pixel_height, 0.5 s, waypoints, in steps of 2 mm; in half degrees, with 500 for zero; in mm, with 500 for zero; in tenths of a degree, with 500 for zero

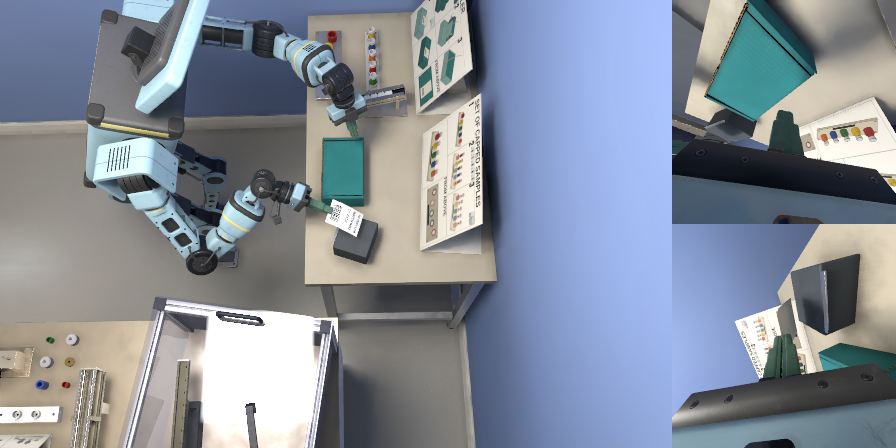R -101 1722 714, 90 35 -27, -33 94 12, 0. L -21 1716 970, 20 91 -35, 88 -1 48, 0. Base. Camera 2686, -4 93 36, 100 5 0

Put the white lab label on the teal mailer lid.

R328163478501472499499 L353132485500500500501 B500500500
